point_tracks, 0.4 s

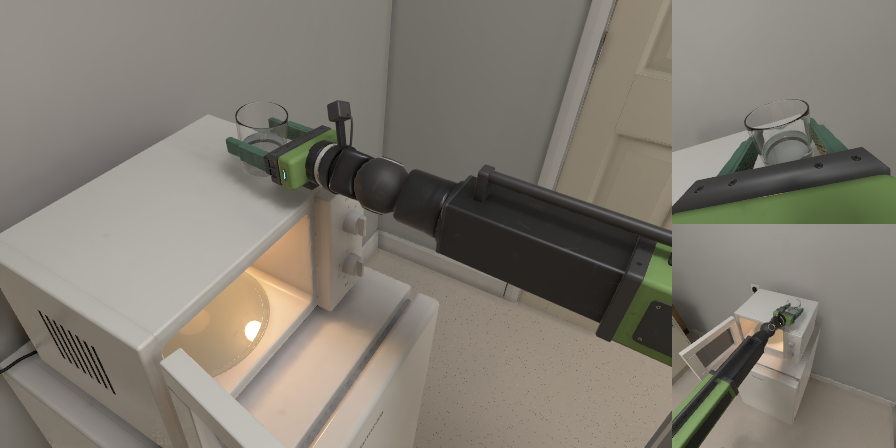R -127 -139 833, -73 -35 59, 68 -47 57, 76. Camera 1602, 0 -77 -64
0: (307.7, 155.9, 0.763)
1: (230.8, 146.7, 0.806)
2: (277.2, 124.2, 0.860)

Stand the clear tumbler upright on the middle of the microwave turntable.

0: (323.0, 188.0, 0.696)
1: (237.3, 178.1, 0.735)
2: (281.3, 151.8, 0.789)
